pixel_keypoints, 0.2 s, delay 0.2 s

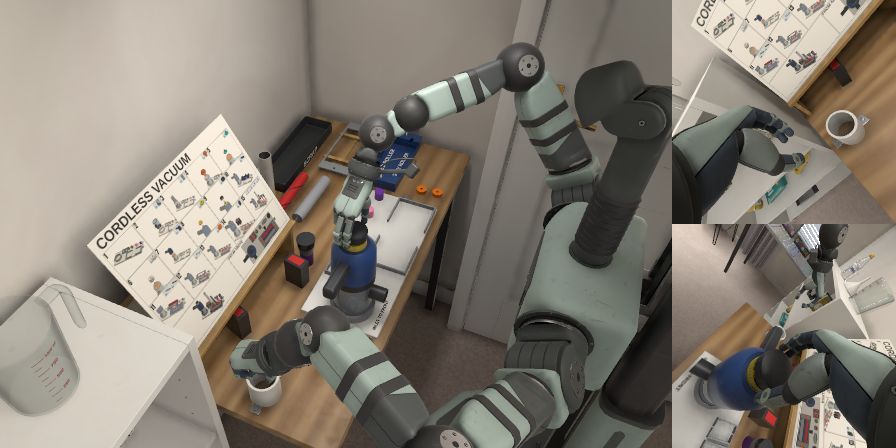R 36 14 1153, 1 70 72, -56 60 -57, 63, tips 13 1 105, 20 77 105, 5 77 105, -8 34 55. L -135 260 996, 1 70 72, 91 28 -30, 26, tips 13 -20 105, 20 -58 106, 6 -58 105, -9 -34 55. Base. Camera 1092, 0 -70 -71

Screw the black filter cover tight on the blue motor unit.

R519443500514486506521534493t500500500i500500500m500499500r500500500 L413664500434730499410714501t500500500i500500500m500500500r500500500 B500500500
